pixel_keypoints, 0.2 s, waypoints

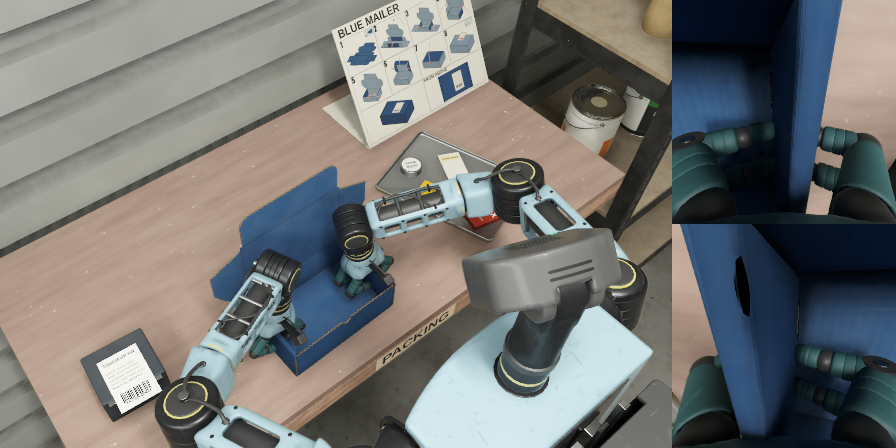R 68 116 1442, 17 50 85, -75 63 -22, 4, tips 19 -6 107, 19 15 105, -19 15 106, -19 -6 106. L -131 239 1332, -14 70 70, -75 39 -54, 5, tips 19 7 105, 19 -14 105, -19 -14 105, -19 7 105. Base. Camera 1193, 0 -63 -78

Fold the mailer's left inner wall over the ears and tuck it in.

R523542502534578501528586502t500505496i500493496m500494496r500507494 L437632510428692510436685507t500499500i500500501m500501500r500499500 B500500500
